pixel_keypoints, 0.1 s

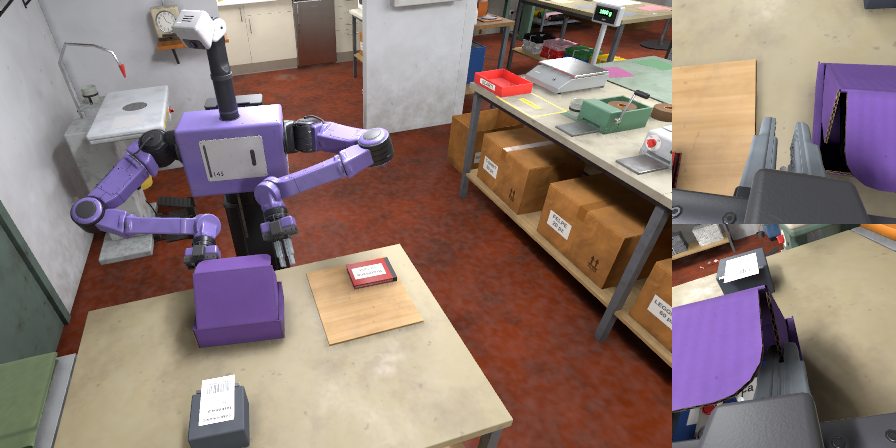R -384 179 1207, 10 82 -56, -99 11 -2, 2. L -139 107 1218, 25 96 -15, -96 27 9, 16. Base. Camera 962, -4 -80 -59

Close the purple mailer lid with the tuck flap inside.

R367539500366592500361593500 L440482457443546482454544472 B500500500
